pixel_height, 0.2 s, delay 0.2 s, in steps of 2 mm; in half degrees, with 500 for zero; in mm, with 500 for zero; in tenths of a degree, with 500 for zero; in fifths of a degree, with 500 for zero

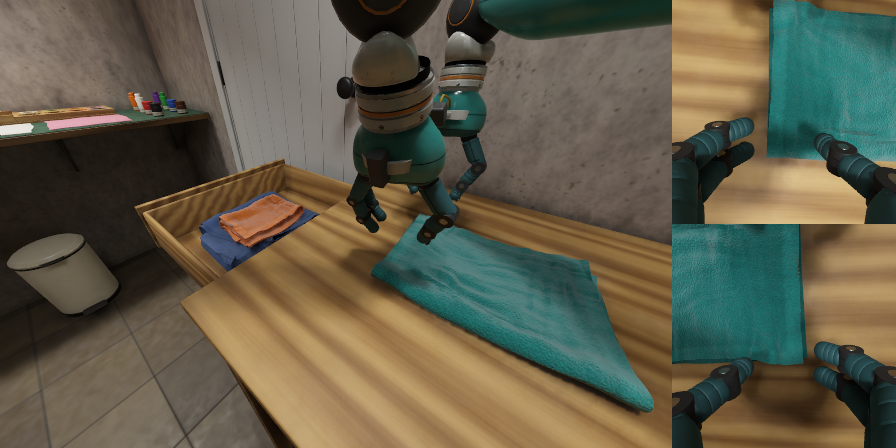R 176 171 364, -3 99 -13, -80 5 59, 50, tips 0 -34 145, 12 33 146, -12 33 146. L 84 171 246, 23 94 24, 80 -4 -60, 50, tips 0 34 146, 12 -33 147, -12 -33 147. Base. Head 6 34. Camera 1060, 0 56 83, 100 0 0

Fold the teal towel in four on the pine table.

R432192439500500500499t500500500i500500500m500500500 L397231439499499501500t500500500i500500500m500500500 B500500500
